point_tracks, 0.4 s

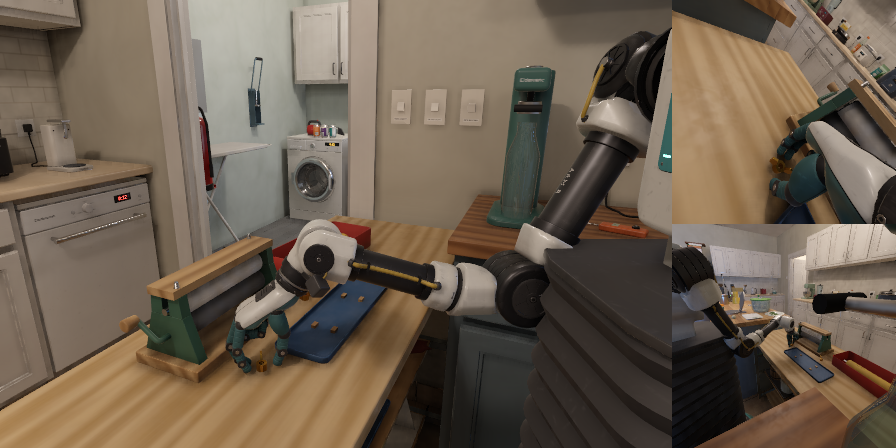R -124 229 708, 1 95 30, -98 6 -17, 35, tips 14 22 125, 23 72 126, 6 72 126, -10 40 66, -22 39 60. Base. Camera 1243, 0 -96 -29
0: (256.5, 294.5, 0.672)
1: (277.4, 357.2, 0.712)
2: (244.2, 361.0, 0.703)
3: (0.014, 0.022, 0.125)
4: (0.023, 0.072, 0.126)
5: (0.006, 0.072, 0.126)
6: (-0.010, 0.040, 0.066)
7: (-0.022, 0.039, 0.060)
base: (0.000, 0.000, 0.000)

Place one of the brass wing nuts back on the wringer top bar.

0: (256.3, 295.6, 0.673)
1: (266.7, 359.3, 0.711)
2: (254.6, 360.7, 0.707)
3: (0.015, 0.037, 0.123)
4: (0.024, 0.058, 0.124)
5: (0.007, 0.059, 0.124)
7: (-0.022, 0.039, 0.059)
